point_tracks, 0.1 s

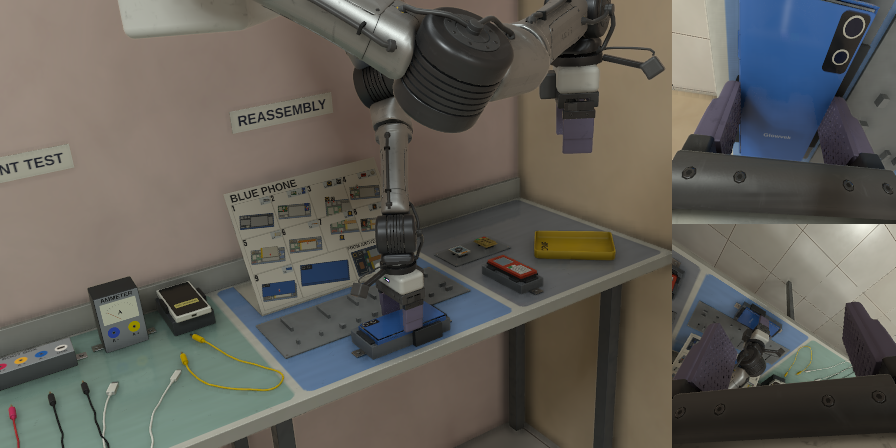R 345 -130 1006, 10 93 36, -20 38 -90, 94. L 128 179 1356, 9 93 36, -48 -28 83, 68. Camera 721, -10 -93 -36
0: (574.9, 49.6, 0.962)
1: (568.5, 124.1, 1.057)
2: (576.8, 144.5, 0.954)
10: (396.9, 258.8, 1.313)
11: (388.4, 305.9, 1.393)
12: (413.4, 323.4, 1.320)

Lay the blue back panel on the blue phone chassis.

0: (575.0, 49.6, 0.962)
1: (568.6, 124.1, 1.057)
2: (576.9, 144.5, 0.954)
10: (397.0, 258.8, 1.312)
11: (386.5, 304.5, 1.399)
12: (415.8, 325.1, 1.313)
